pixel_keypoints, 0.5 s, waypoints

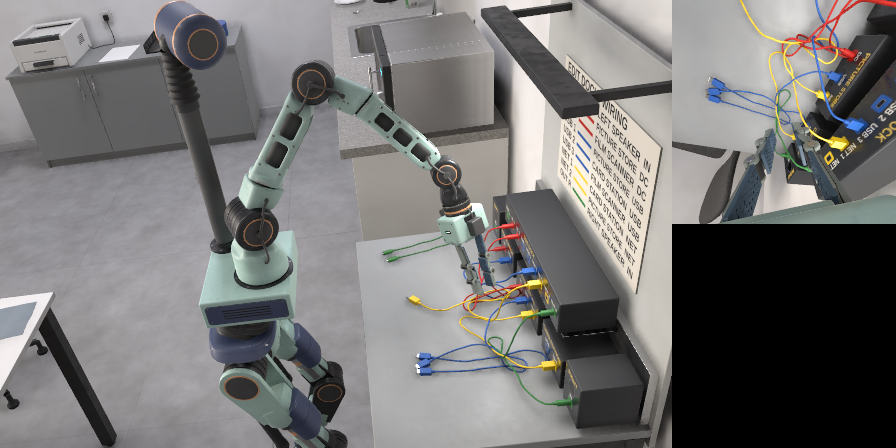R 344 135 1460, 36 90 25, 79 -43 44, 31. Base. Camera 1160, -13 -82 -55

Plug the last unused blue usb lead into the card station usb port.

R626538500619613505641611487
